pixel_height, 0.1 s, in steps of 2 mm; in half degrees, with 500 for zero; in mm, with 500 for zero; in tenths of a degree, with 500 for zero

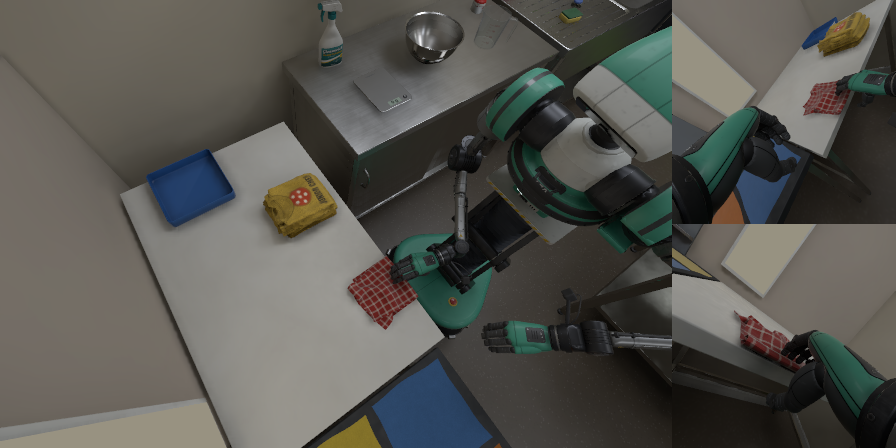R 286 1102 321, -60 77 -22, -72 -64 -26, 65, tips 15 7 124, 21 86 125, 4 87 125, -12 87 122, -27 87 110. L 475 907 116, -25 97 2, 96 25 -10, 29, tips 15 -25 124, 21 -68 126, 4 -69 125, -13 -69 122, -27 -70 109. Base. Camera 1916, 5 90 43, 100 -5 0

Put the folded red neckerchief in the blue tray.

R402277407500500500499t500500500i500500500m500501500r500499500l500502499 L493333505500500500501t500501500i500500500m500500500r500501500l500500500 B500500500
